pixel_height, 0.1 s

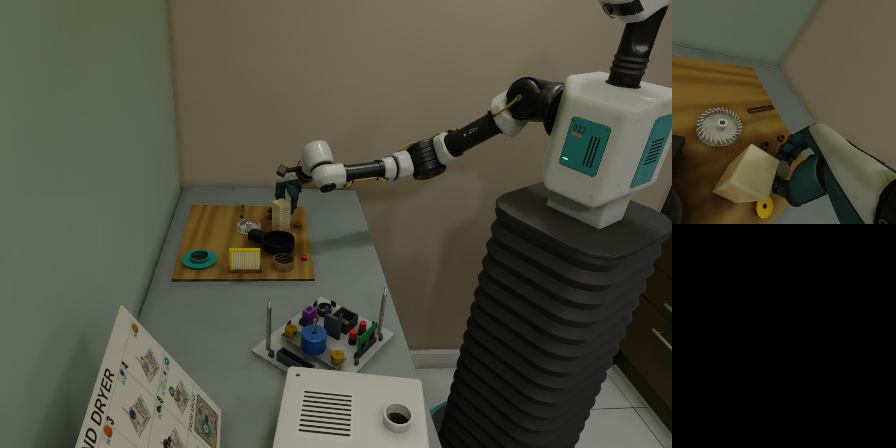R -89 703 1363, 0 100 0, -65 0 76, 19, tips 16 28 124, 24 62 125, 6 63 126, -10 40 61, -21 40 55. Base. Camera 761, 4 48 88, 100 -8 0

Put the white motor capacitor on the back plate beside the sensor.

R286207057500500500485t502515496i499494498m500491496r500501497l500501498 B500500500
